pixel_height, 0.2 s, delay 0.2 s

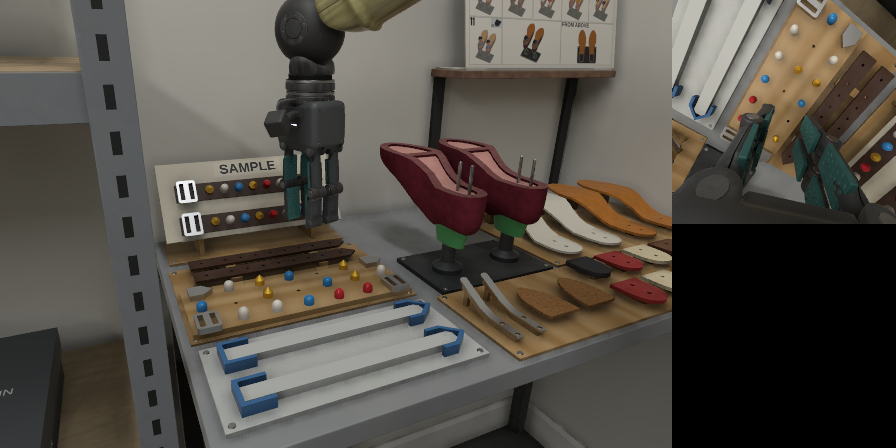R -31 211 635, 1 100 -1, -67 1 74, 35. Camera 325, 1 35 94, 100 -2 0

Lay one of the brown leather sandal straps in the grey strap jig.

R285224072501530500500
